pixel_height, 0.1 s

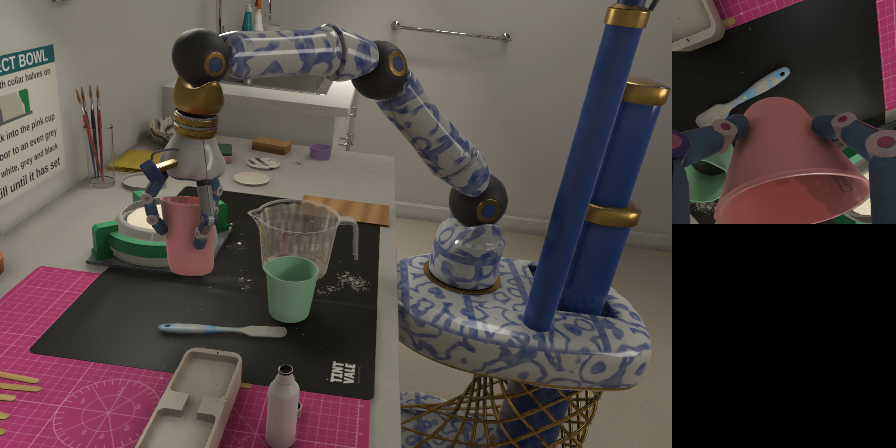R -185 378 771, -8 100 1, -59 -5 81, 63, tips 0 -41 145, 32 16 146, -37 19 146. Base. Camera 549, 4 41 91, 99 -10 0

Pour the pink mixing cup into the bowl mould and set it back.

R215245163511462508485t500517495i486492496m519485494 B500500500
